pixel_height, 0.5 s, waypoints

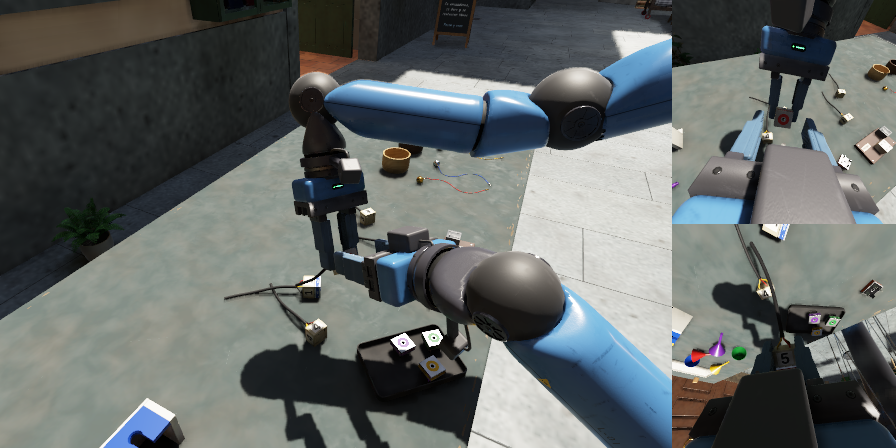R 10 383 451, 15 91 -39, 85 8 52, 30. L 41 341 404, -50 44 74, 85 8 52, 56. Camera 550, 1 58 81, 100 -1 0

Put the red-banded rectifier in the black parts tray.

R338256168500500500486 L355257195
